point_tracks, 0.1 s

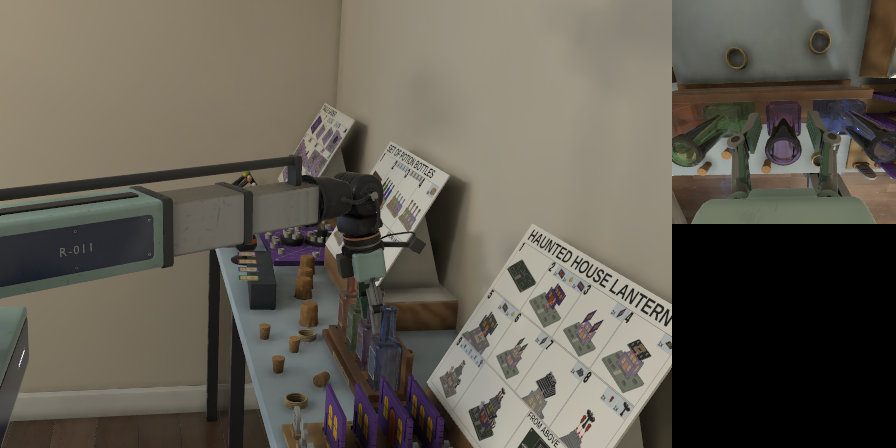R 66 165 1459, 15 95 29, 22 25 -94, 58. Base. Camera 1429, 5 -97 -25
0: (363.5, 253.5, 1.424)
1: (367.1, 310.5, 1.496)
2: (379.1, 326.7, 1.422)
base: (0.000, 0.000, 0.000)

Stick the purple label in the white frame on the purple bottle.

0: (354.5, 235.4, 1.417)
1: (354.8, 293.6, 1.488)
2: (369.3, 309.0, 1.416)
